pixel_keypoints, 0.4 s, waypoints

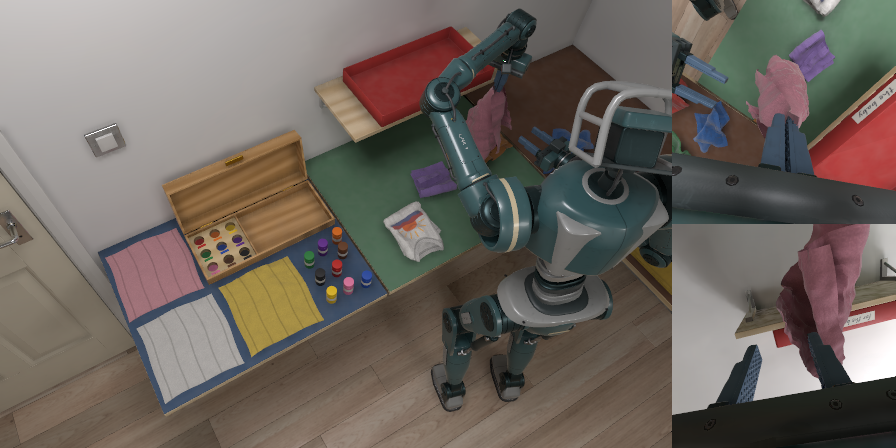R 594 -271 1703, -62 -64 46, -79 52 -33, 51. L 464 -393 1580, -3 54 84, -84 -47 28, 2. Base. Camera 1570, 2 -54 -84

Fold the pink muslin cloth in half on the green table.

R721401500 L672243500658292499663295501 B500500500
